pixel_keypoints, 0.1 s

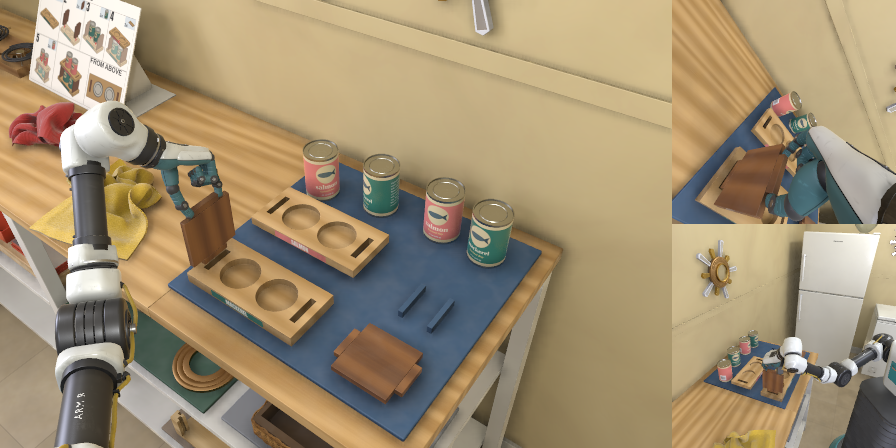R -236 -42 1111, 30 83 48, 61 -55 57, 37, tips 15 11 124, 15 81 125, 6 45 63, -10 42 56, -22 42 51. Base. Camera 894, -3 -74 -68

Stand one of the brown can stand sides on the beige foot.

R340376501360474505377456497t501512499i501488499m500500500r500500500l500500500
